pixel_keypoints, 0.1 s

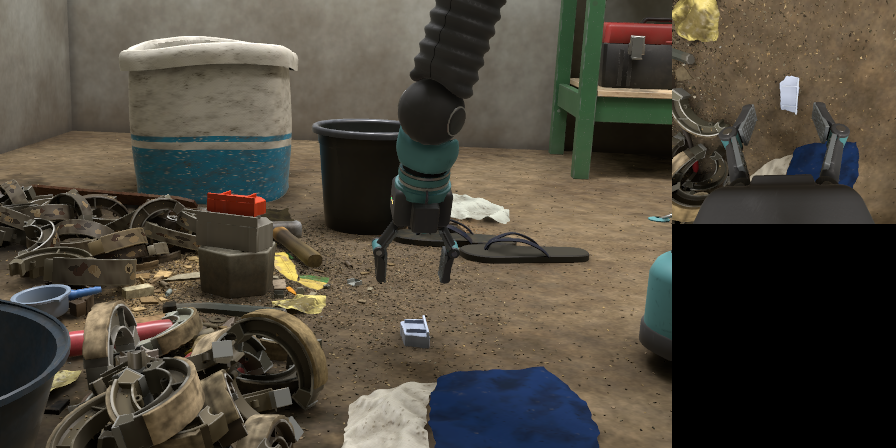R 101 64 1169, -5 85 53, 100 2 7, 72. Camera 430, 3 -97 -23

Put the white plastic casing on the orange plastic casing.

R587488502546602503614604500
